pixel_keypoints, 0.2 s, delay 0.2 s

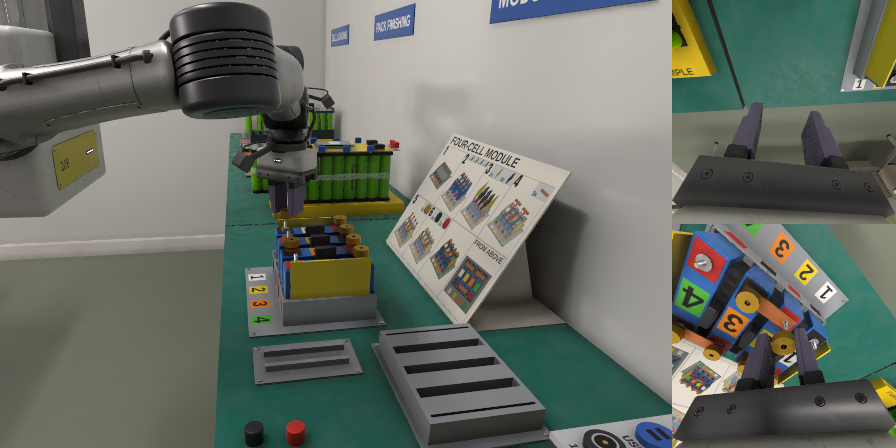R -87 -33 865, -2 95 31, -88 -16 44, 25. L -119 -184 1096, -2 95 32, -6 32 -95, 46. Base. Camera 1164, 2 -95 -32

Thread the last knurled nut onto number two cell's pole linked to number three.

R450385511459485514443481508 L446297499445382499449375499
